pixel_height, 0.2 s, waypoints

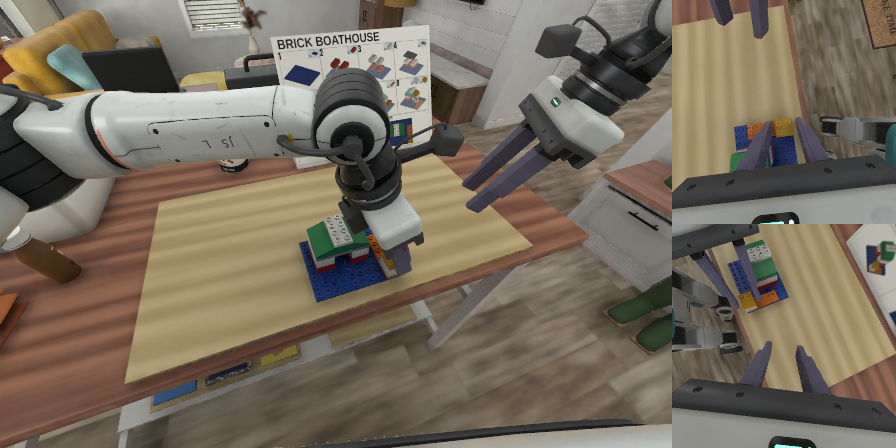R 232 274 314, -35 93 8, 22 0 98, 44. L 98 341 236, 33 94 11, 31 0 -95, 44. Base. Camera 404, 0 75 66, 100 0 0

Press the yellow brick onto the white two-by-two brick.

R474192130 L393244087500499500500 B500500500
